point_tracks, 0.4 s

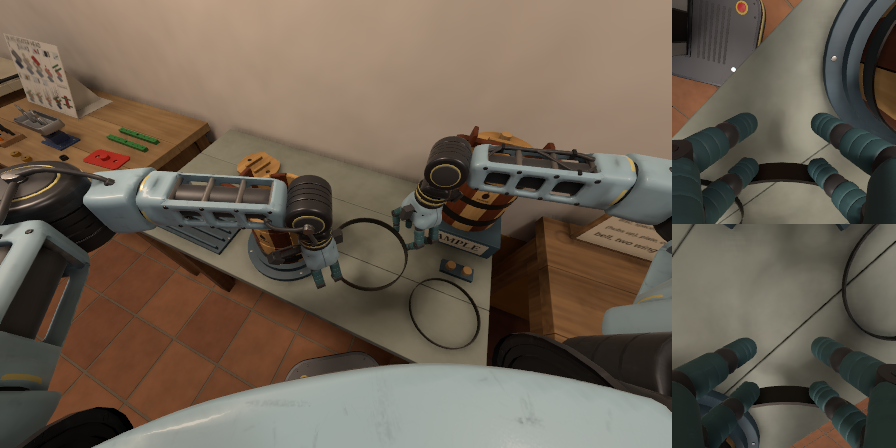R 180 26 554, -3 58 82, 37 76 -53, 36, tips 18 -26 131, 19 26 131, -19 27 132, -19 -26 132. L -31 97 506, 3 56 83, -38 -76 53, 36, tips 19 26 131, 19 -26 131, -19 -27 131, -19 26 131. Base. Head -9 55. Camera 632, 0 -57 -82
0: (425.3, 201.9, 0.456)
1: (401.9, 224.8, 0.569)
2: (414.3, 242.8, 0.540)
3: (0.018, -0.026, 0.131)
4: (0.019, 0.026, 0.131)
5: (-0.019, 0.027, 0.132)
6: (-0.019, -0.026, 0.132)
10: (315.8, 239.7, 0.406)
11: (317.1, 255.7, 0.521)
12: (325.6, 276.9, 0.491)
13: (0.019, 0.026, 0.131)
14: (0.019, -0.026, 0.131)
15: (-0.019, -0.027, 0.131)
16: (-0.019, 0.026, 0.131)
base: (0.000, 0.000, 0.000)
head: (-0.149, 0.960)

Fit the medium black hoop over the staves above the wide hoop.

0: (436.8, 152.1, 0.376)
1: (404.0, 191.2, 0.486)
2: (418.9, 210.3, 0.456)
5: (-0.019, 0.026, 0.131)
6: (-0.019, -0.024, 0.131)
10: (296.3, 192.2, 0.323)
11: (306.2, 222.7, 0.438)
12: (315.7, 245.7, 0.409)
15: (-0.019, -0.024, 0.130)
16: (-0.019, 0.025, 0.131)
